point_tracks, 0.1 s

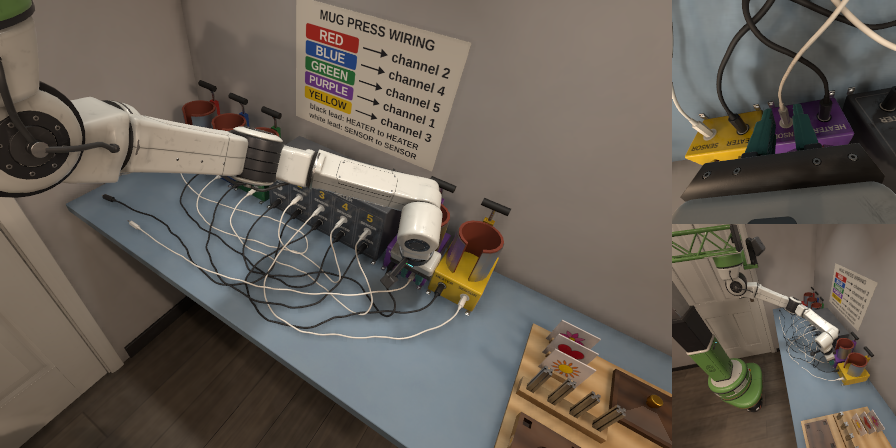R 181 119 891, 12 49 86, -83 -43 36, 27. Base. Camera 736, 8 -72 -69
0: (414.9, 251.8, 0.787)
1: (420.7, 278.3, 0.883)
2: (402.7, 268.8, 0.899)
base: (0.000, 0.000, 0.000)

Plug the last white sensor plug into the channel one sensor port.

0: (414.8, 247.8, 0.764)
1: (418.9, 274.3, 0.861)
2: (403.5, 266.5, 0.875)
